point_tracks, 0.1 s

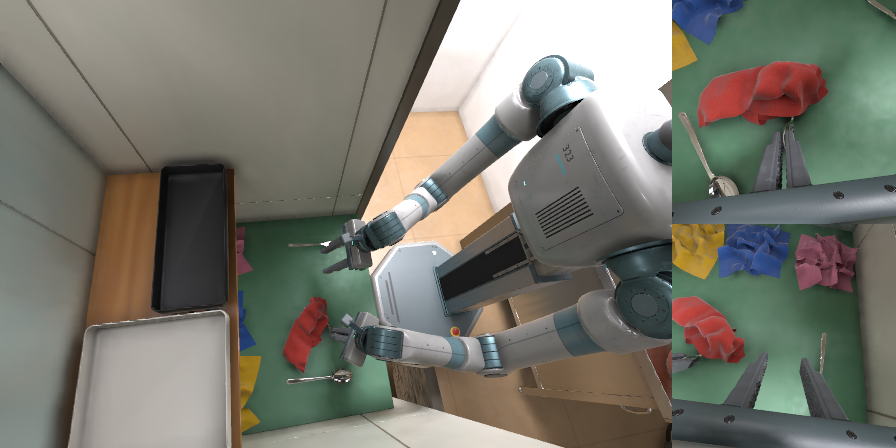R -27 109 981, -59 38 71, -13 -92 38, 50. L 0 329 985, -45 21 87, 41 -82 41, 6. Base. Camera 1850, 12 -40 -91
0: (351.2, 246.5, 0.896)
1: (327.4, 271.2, 0.968)
2: (324.5, 248.6, 0.994)
10: (355.1, 336.7, 0.881)
11: (336.7, 329.0, 0.990)
12: (333.1, 337.4, 0.980)
base: (0.000, 0.000, 0.000)

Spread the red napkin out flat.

0: (351.2, 246.4, 0.895)
1: (327.3, 271.1, 0.968)
2: (324.5, 248.5, 0.994)
10: (359.9, 342.4, 0.876)
11: (341.0, 333.9, 0.985)
12: (337.3, 342.8, 0.974)
